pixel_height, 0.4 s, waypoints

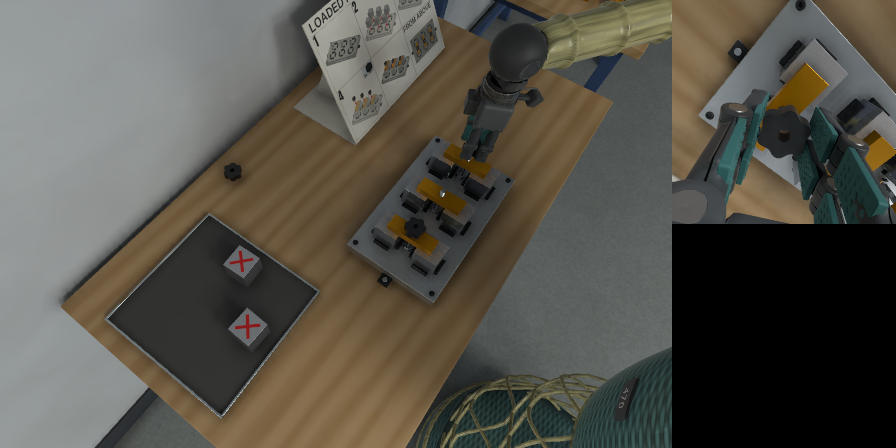R 300 736 578, 0 100 0, -19 0 -98, 36. Base. Camera 855, 2 88 47, 100 -2 0

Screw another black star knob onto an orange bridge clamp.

R474144115500500500488 B500500500
